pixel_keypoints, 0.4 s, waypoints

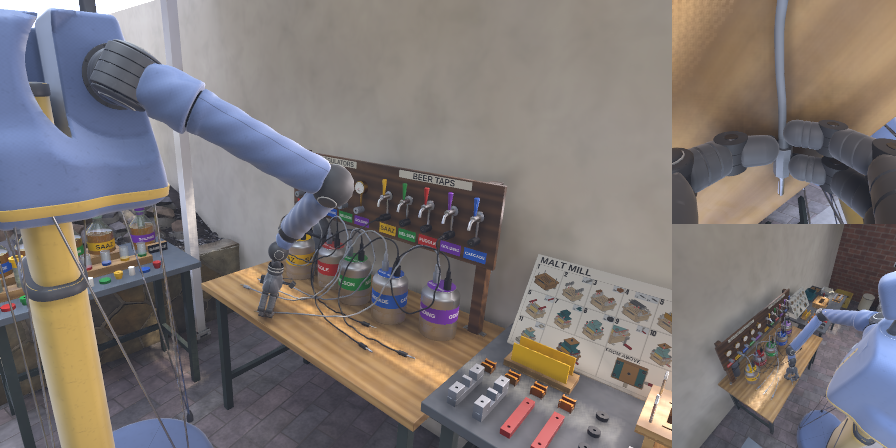R -264 347 1635, -19 94 30, -13 27 -95, 5, tips 0 -16 158, 15 9 160, -15 15 160. Base. Camera 845, 2 -95 -31

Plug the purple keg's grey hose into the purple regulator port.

R439559486436600484434602491t500523484i500480488m500479488 B500500500
